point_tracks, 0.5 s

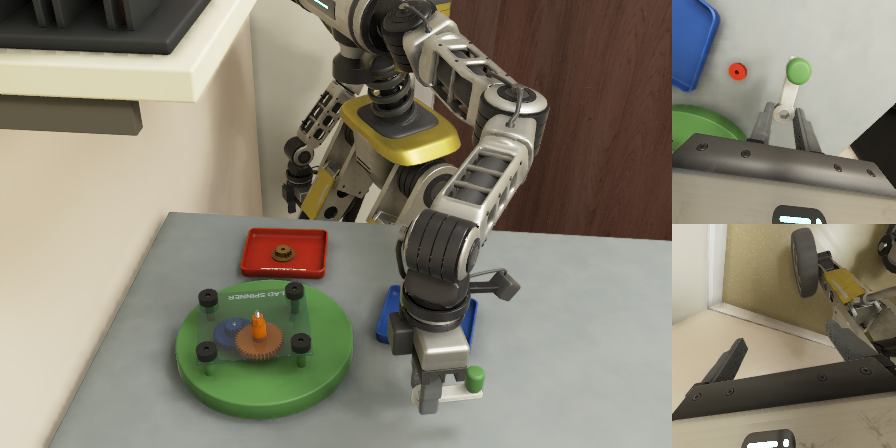R -93 -11 1873, 0 82 58, 45 52 -73, 110. L 101 191 804, -1 82 57, 14 57 -81, 28. Base. Camera 1532, 0 -82 -58
0: (298.9, 180.6, 1.804)
1: (290.2, 206.8, 1.920)
2: (310.5, 231.7, 1.826)
10: (432.7, 311.9, 0.735)
11: (428.7, 406.2, 0.785)
12: (418.7, 374.5, 0.824)
base: (0.000, 0.000, 0.000)

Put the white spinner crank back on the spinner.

10: (379.7, 235.1, 0.715)
11: (376.5, 327.7, 0.776)
12: (373.3, 315.3, 0.792)
